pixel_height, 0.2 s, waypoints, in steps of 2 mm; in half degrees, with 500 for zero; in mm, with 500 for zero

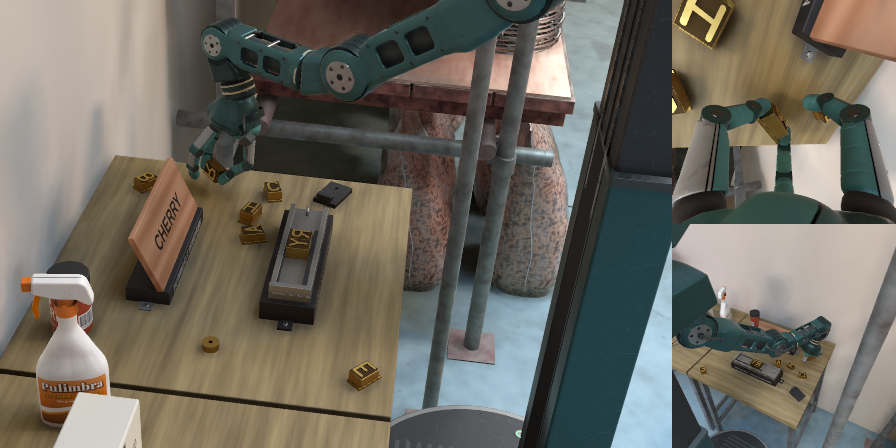R -163 994 1630, -37 92 -10, -91 -34 24, 43, tips 0 -27 152, 30 17 153, -24 14 154. Camera 1791, 4 56 83, 100 -6 0

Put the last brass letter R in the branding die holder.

R208165400489523512485t500513495i500500500m517490493
